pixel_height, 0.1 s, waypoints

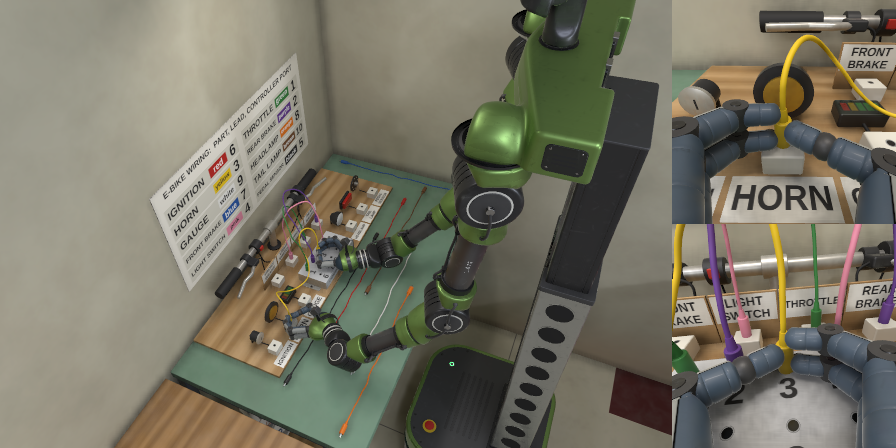R -155 1334 1185, -86 9 50, 50 -2 87, 2, tips 0 -9 127, 12 9 131, -12 12 132. L -235 1347 936, -89 15 43, 45 8 89, 3, tips 0 9 127, 12 -11 131, -12 -11 132. Base. Camera 1390, -5 72 70, 100 7 0

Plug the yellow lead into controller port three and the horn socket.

R316248056499500497498t500496501i500502499m500500498 L287316043500500498497t500503502i500499499m500500498
